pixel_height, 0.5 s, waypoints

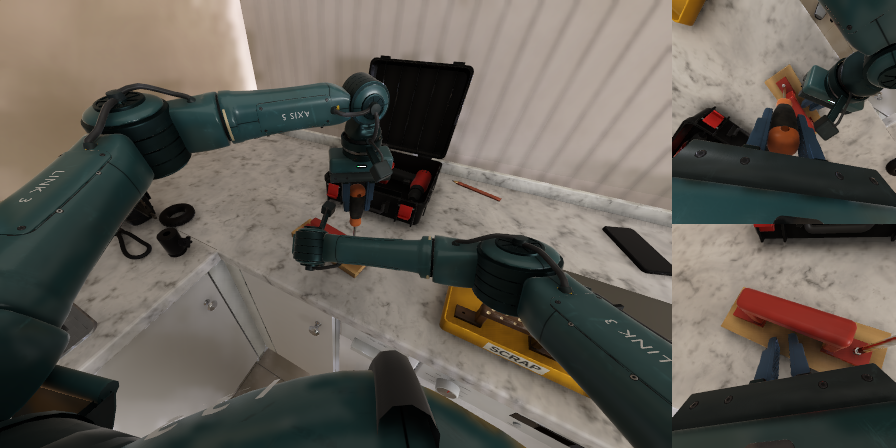R -35 482 436, 5 74 67, 100 2 -8, 14. L 44 321 407, 0 100 3, -100 1 -7, 32. Base. Head 11 43. Camera 516, 0 68 73, 100 0 0

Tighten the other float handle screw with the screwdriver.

R322246028499500500499 L355204196500364500468 B500500500
